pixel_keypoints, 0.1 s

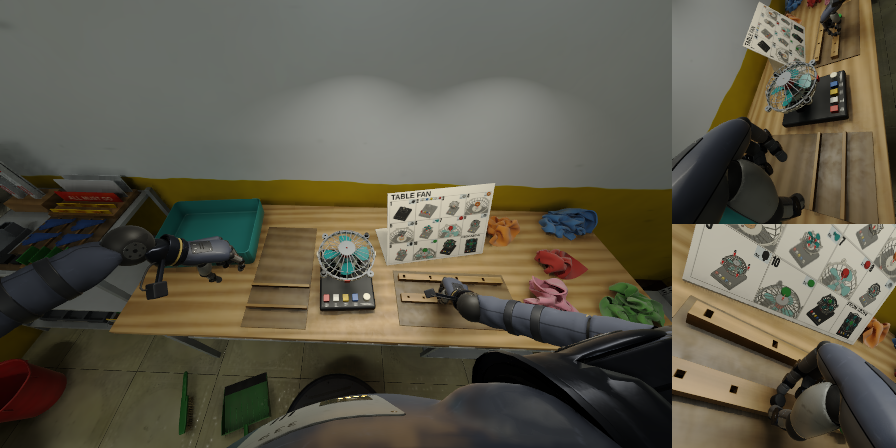R 373 260 801, 0 64 77, 30 -74 61, 5, tips 15 32 125, 15 61 126, 6 43 74, -10 40 66, -21 39 59. L -279 128 585, 0 63 77, -84 42 -35, 26, tips 15 -19 125, 15 -75 125, 6 -43 74, -10 -40 66, -22 -39 59. Camera 823, 0 -64 -77

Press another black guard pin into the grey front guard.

R616585500603610504603604496t501512496i502487496m500500497r500500497l500500497 L373534500386577503401566498t500500500i501500499m500500499r500500500l500500500
